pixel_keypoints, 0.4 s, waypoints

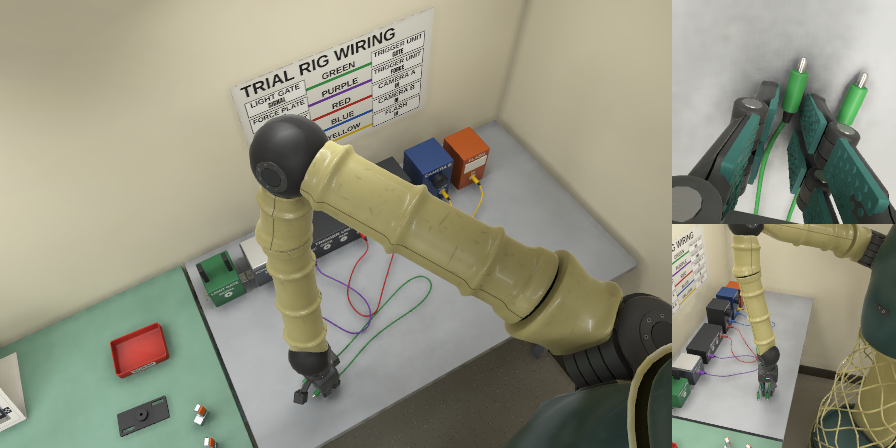R -24 381 1245, 12 51 85, -66 -60 45, 19. Base. Camera 1264, -7 -55 -83

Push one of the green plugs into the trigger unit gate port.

R481714500491738504487729497 B500500500
